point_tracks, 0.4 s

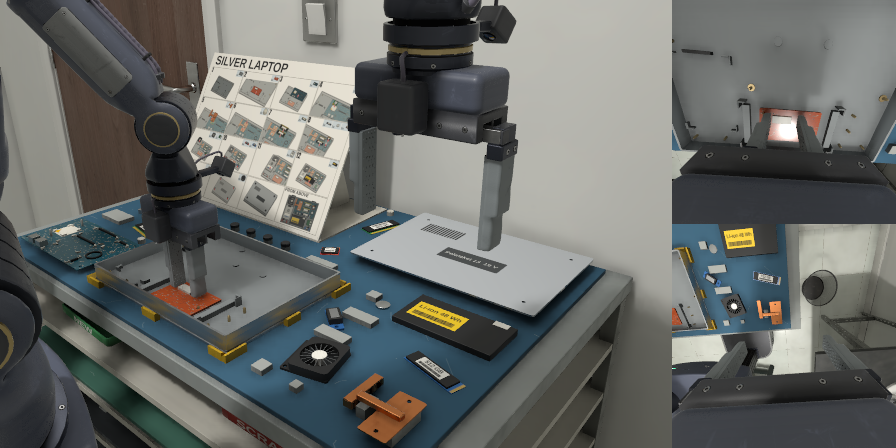R 72 -8 503, 1 92 39, 76 24 -60, 110. L -205 80 844, 2 92 39, 75 24 -61, 37. Base. Camera 431, -2 -92 -39
0: (428.4, 64.7, 0.457)
1: (360.1, 196.5, 0.542)
2: (494.1, 233.3, 0.464)
10: (176.1, 199.5, 0.797)
11: (199.3, 287.1, 0.826)
12: (174.6, 274.9, 0.861)
base: (0.000, 0.000, 0.000)

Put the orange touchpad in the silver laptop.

0: (427.8, 64.4, 0.456)
1: (359.9, 196.4, 0.542)
2: (493.9, 233.0, 0.464)
10: (175.3, 199.4, 0.798)
11: (199.6, 287.4, 0.826)
12: (172.6, 274.0, 0.864)
